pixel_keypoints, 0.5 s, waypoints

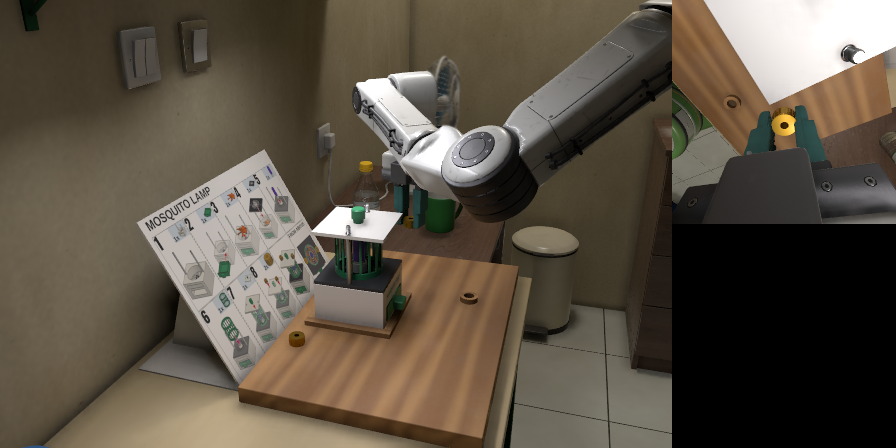R 136 -10 1150, 3 93 37, -81 -19 56, 25. Base. Camera 1359, -3 -93 -37

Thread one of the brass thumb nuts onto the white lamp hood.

R532330463542430475523432453 B500500500
